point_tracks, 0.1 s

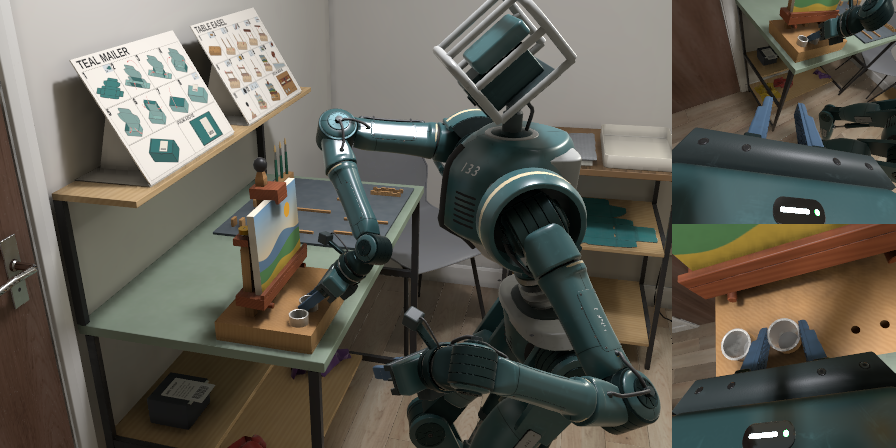R -61 171 1572, -67 57 48, 30 -38 87, 40. L 88 232 1151, -47 17 87, 83 -23 50, 32. Base. Camera 835, -3 -92 -39
0: (344.1, 271.4, 1.515)
1: (302.8, 307.2, 1.546)
2: (312.0, 294.1, 1.599)
10: (433.5, 367.1, 1.047)
11: (402.2, 361.5, 1.164)
12: (376.7, 372.2, 1.138)
base: (0.000, 0.000, 0.000)

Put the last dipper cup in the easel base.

0: (344.1, 271.4, 1.515)
1: (301.7, 308.8, 1.540)
2: (313.0, 292.7, 1.605)
10: (433.6, 367.3, 1.047)
11: (402.3, 361.6, 1.164)
12: (376.8, 372.3, 1.138)
